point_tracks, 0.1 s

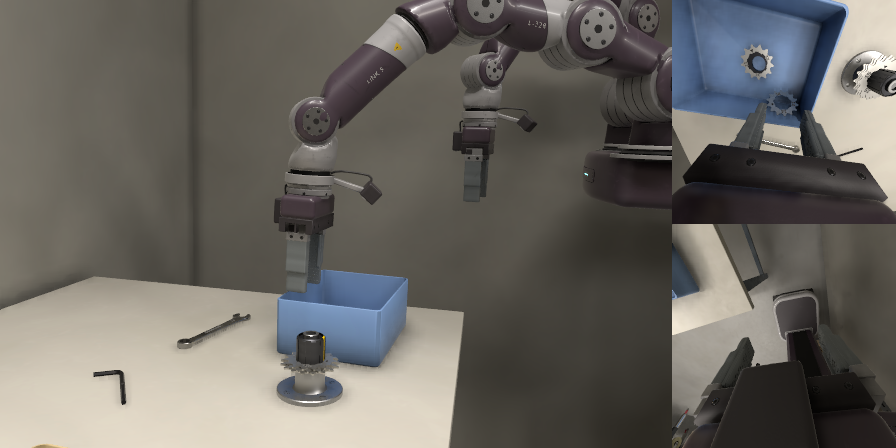R 264 -59 1121, -3 99 15, 35 -13 93, 94. L -46 79 850, -7 99 15, -30 12 -95, 48. Camera 308, 3 -99 -15
0: (478.5, 127.8, 1.103)
1: (470.4, 194.5, 1.068)
2: (478.2, 189.5, 1.174)
10: (308.2, 195.2, 0.832)
11: (294.4, 283.3, 0.818)
12: (311.2, 273.2, 0.882)

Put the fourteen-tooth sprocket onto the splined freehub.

0: (478.5, 127.8, 1.103)
1: (470.4, 194.5, 1.068)
2: (478.1, 189.5, 1.174)
10: (307.9, 197.1, 0.832)
11: (294.1, 285.2, 0.818)
12: (310.9, 275.0, 0.883)
